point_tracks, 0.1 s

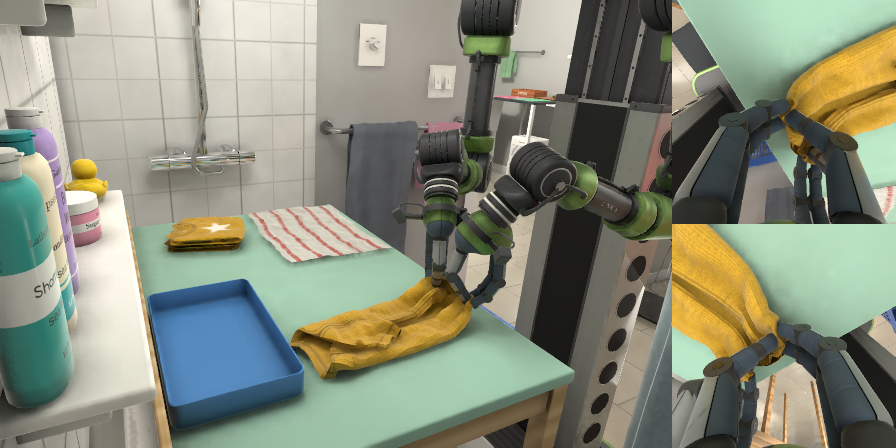R 185 98 874, 0 95 30, 15 -29 94, 0, tips 0 -14 143, 12 1 146, -12 2 146. L 232 123 804, -5 92 38, -100 -5 -3, 0, tips 0 9 144, 12 -3 146, -12 -4 147. Base. Camera 1238, 3 -94 -34
0: (439.1, 213.6, 0.838)
1: (435.1, 277.9, 0.865)
2: (434.6, 273.6, 0.883)
3: (0.000, -0.014, 0.143)
4: (0.012, 0.001, 0.146)
5: (-0.012, 0.002, 0.146)
10: (483.5, 230.6, 0.758)
11: (465.3, 294.7, 0.804)
12: (477.0, 295.2, 0.804)
13: (0.000, 0.009, 0.144)
14: (0.012, -0.003, 0.146)
15: (-0.012, -0.004, 0.147)
base: (0.000, 0.000, 0.000)

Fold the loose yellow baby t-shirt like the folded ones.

0: (434.1, 204.3, 0.825)
1: (430.2, 269.8, 0.851)
2: (429.8, 265.6, 0.870)
3: (0.000, 0.014, 0.128)
4: (0.012, -0.021, 0.132)
5: (-0.012, -0.022, 0.132)
10: (478.3, 220.8, 0.745)
11: (460.3, 286.6, 0.790)
12: (472.1, 287.1, 0.791)
13: (0.000, -0.020, 0.126)
14: (0.012, 0.020, 0.132)
15: (-0.012, 0.021, 0.132)
